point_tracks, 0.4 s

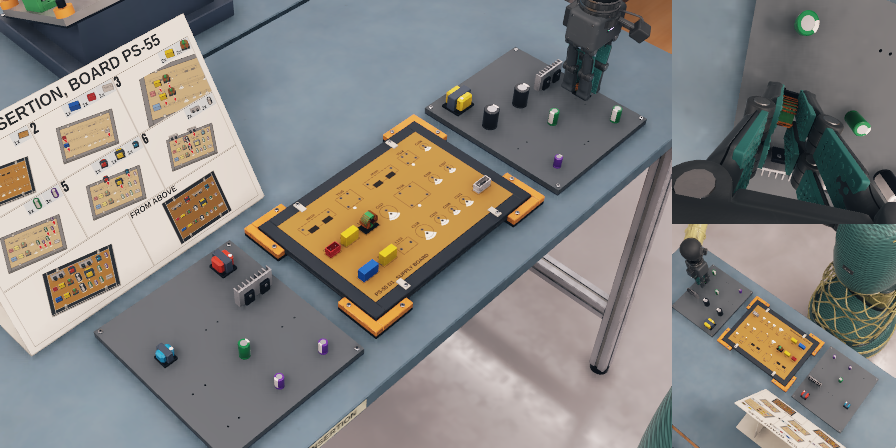R 405 -235 1669, -1 69 72, -72 50 -48, 14. Camera 1102, 0 -69 -72
0: (595.0, 19.2, 1.582)
1: (587.1, 75.9, 1.677)
2: (574.8, 84.7, 1.661)

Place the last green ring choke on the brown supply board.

0: (572.3, 23.9, 1.526)
1: (564.3, 84.8, 1.616)
2: (554.3, 88.7, 1.609)
